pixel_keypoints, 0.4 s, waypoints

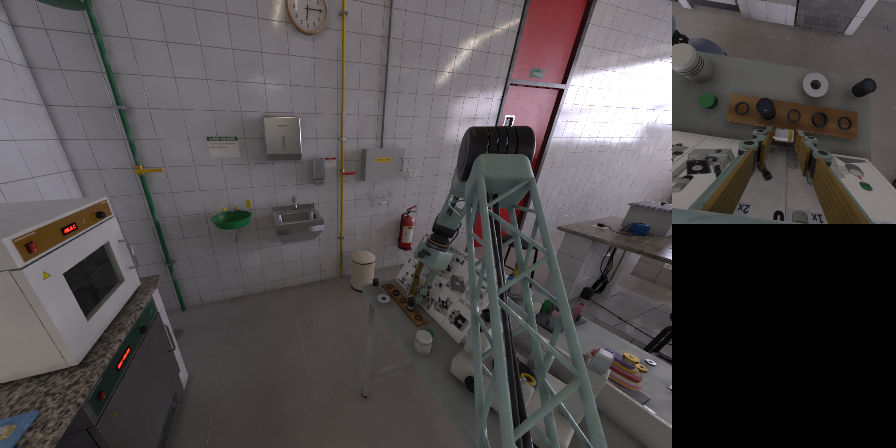R 359 319 1013, -27 92 27, -33 -35 88, 42. Base. Camera 713, 0 -93 -37

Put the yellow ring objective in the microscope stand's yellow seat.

R593555439588597450579587436
